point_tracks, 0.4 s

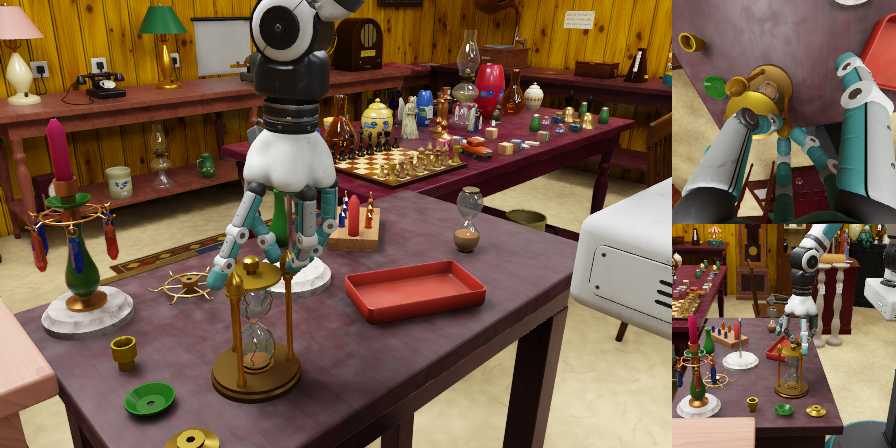R -56 37 649, -5 93 36, 90 20 -38, 16, tips 0 -16 146, 89 -29 145, 10 12 147, -9 13 147, -95 -31 143. Camera 433, 0 -93 -37
0: (289.1, 154.0, 0.607)
1: (273.3, 251.3, 0.656)
2: (300.1, 258.0, 0.642)
3: (0.000, -0.016, 0.146)
4: (0.089, -0.029, 0.145)
5: (0.010, 0.012, 0.147)
6: (-0.009, 0.013, 0.147)
7: (-0.095, -0.031, 0.143)

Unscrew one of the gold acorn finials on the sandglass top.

0: (289.2, 150.2, 0.604)
1: (275.1, 246.2, 0.659)
2: (299.3, 256.3, 0.636)
3: (0.000, -0.017, 0.146)
4: (0.093, -0.030, 0.143)
5: (0.011, 0.014, 0.146)
6: (-0.011, 0.014, 0.146)
7: (-0.098, -0.032, 0.141)
